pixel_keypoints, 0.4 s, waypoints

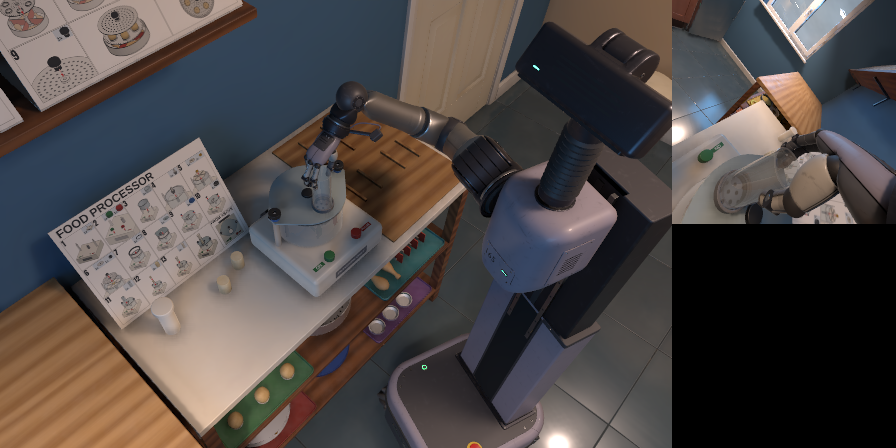R -35 -105 1291, -7 64 76, -68 53 -51, 41, tips 10 12 104, 21 65 106, 5 65 105, -8 36 47. Base. Camera 1257, 0 -61 -80

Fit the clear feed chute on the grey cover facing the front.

R489376509492428504479441509t504526494i498488498m500488497r500500500 B500500500
